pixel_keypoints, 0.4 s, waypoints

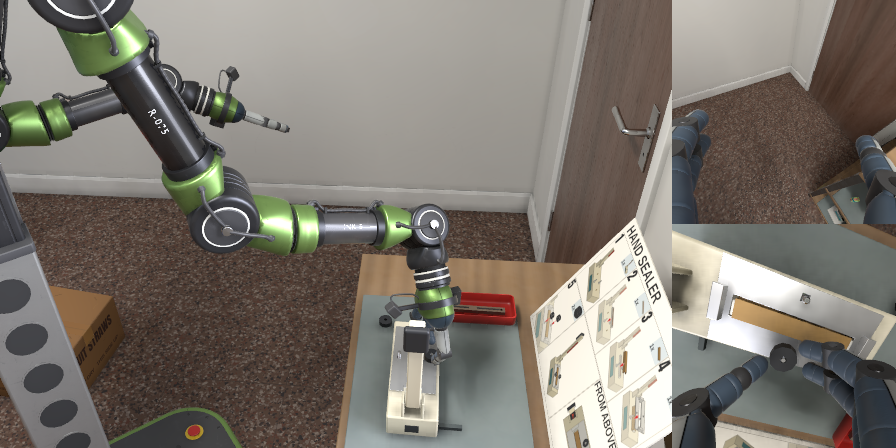R 171 224 1223, 3 80 60, -29 -57 77, 28, tips 0 -23 144, 12 21 146, -12 24 146. L -173 -234 1510, 54 7 84, 77 36 -52, 126, tips 0 75 145, 12 -74 147, -12 -74 147. Base. Camera 1010, -3 -80 -60

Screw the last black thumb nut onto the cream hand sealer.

R575567537586648539561631530t500497501i500503501m500501500 L385324500446355500399328500i500500500 B500500500
